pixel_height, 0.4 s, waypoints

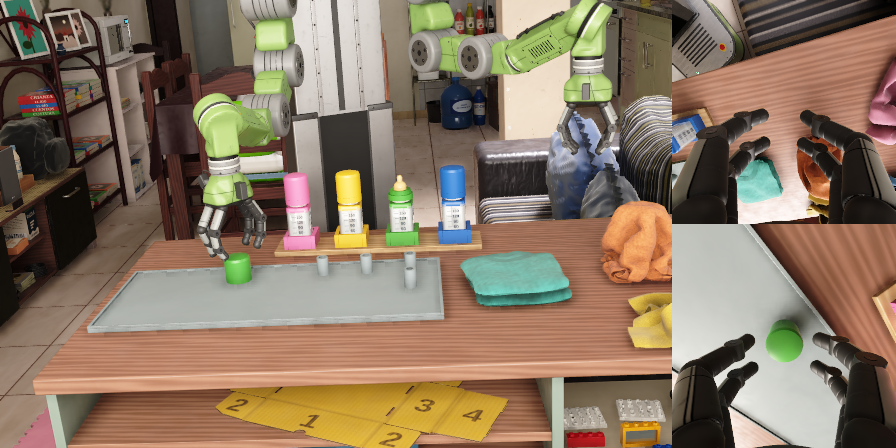R -240 516 1548, 1 100 0, 71 -1 70, 64, tips 19 -40 146, 18 40 146, -18 40 146, -18 -40 146. L 482 404 1683, 0 100 1, 93 0 -36, 34, tips 18 25 146, 18 -25 146, -18 -24 146, -18 24 146. Base. Camera 594, -2 30 95, 100 8 0

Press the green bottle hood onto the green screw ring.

R233245078499500501499t500500500i500500500m500500500r500500500 L586145189500500500499t500500500i500499500m500499500r500500500 B500500500
